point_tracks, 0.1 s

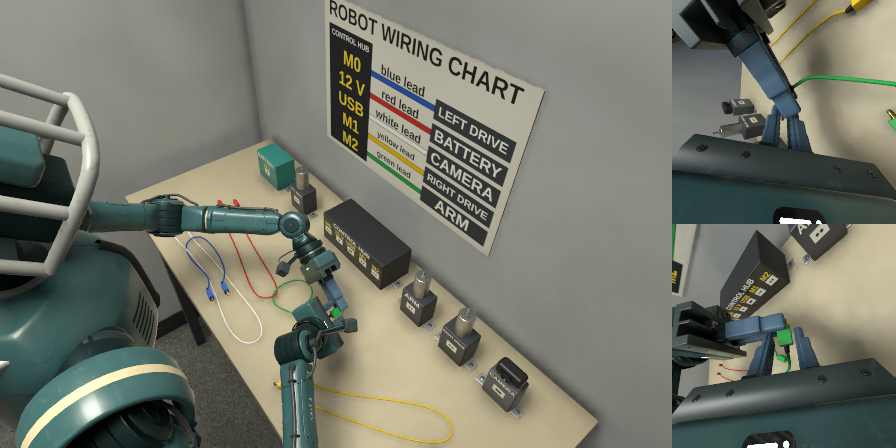R -5 197 1020, 32 -13 94, 50 86 -5, 28. L 9 182 1031, 49 87 -6, -35 27 90, 11. Base. Camera 954, 0 -72 -70
0: (312.6, 330.9, 0.907)
1: (327.2, 302.4, 1.021)
2: (338.1, 321.5, 1.019)
10: (312.8, 257.7, 1.039)
11: (336.8, 305.1, 1.045)
12: (341.7, 303.6, 1.017)
base: (0.000, 0.000, 0.000)

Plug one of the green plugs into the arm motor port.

0: (312.7, 331.3, 0.908)
1: (330.5, 308.2, 1.021)
2: (335.0, 316.1, 1.020)
10: (312.8, 257.8, 1.039)
11: (337.6, 304.9, 1.040)
12: (340.8, 304.0, 1.022)
